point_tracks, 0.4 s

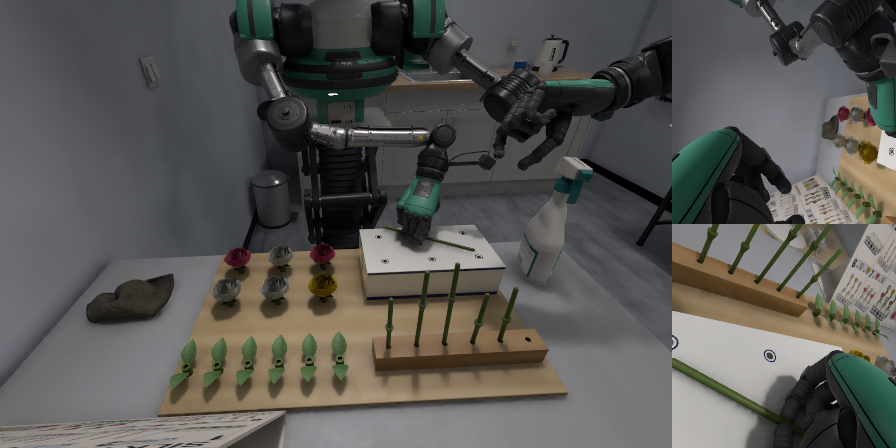R 187 38 688, 3 84 54, -51 47 -72, 0, tips 18 37 106, 19 54 106, 7 45 65, -10 41 58, -21 41 53. L 268 -103 471, -53 85 3, 80 52 -29, 10, tips 15 -29 124, 15 -65 125, 6 -43 74, -10 -41 66, -21 -39 59. Base. Camera 1272, -3 -84 -54
0: (427.0, 191.3, 0.623)
1: (421.3, 237.8, 0.695)
2: (418.4, 242.4, 0.680)
3: (0.018, 0.037, 0.106)
4: (0.019, 0.054, 0.106)
5: (0.007, 0.045, 0.065)
6: (-0.010, 0.041, 0.058)
7: (-0.021, 0.041, 0.053)
10: (556.3, 86.9, 0.467)
11: (522.3, 159.6, 0.466)
12: (502.7, 150.5, 0.475)
13: (0.015, -0.029, 0.124)
14: (0.015, -0.065, 0.125)
15: (0.006, -0.043, 0.074)
16: (-0.010, -0.041, 0.066)
17: (-0.021, -0.039, 0.059)
base: (0.000, 0.000, 0.000)

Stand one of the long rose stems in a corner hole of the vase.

0: (427.6, 187.4, 0.620)
1: (421.7, 234.3, 0.692)
2: (418.8, 239.0, 0.678)
3: (0.018, 0.039, 0.104)
4: (0.019, 0.052, 0.106)
7: (-0.021, 0.041, 0.052)
10: (556.5, 87.1, 0.467)
11: (522.5, 159.8, 0.466)
12: (502.9, 150.6, 0.475)
14: (0.015, -0.065, 0.126)
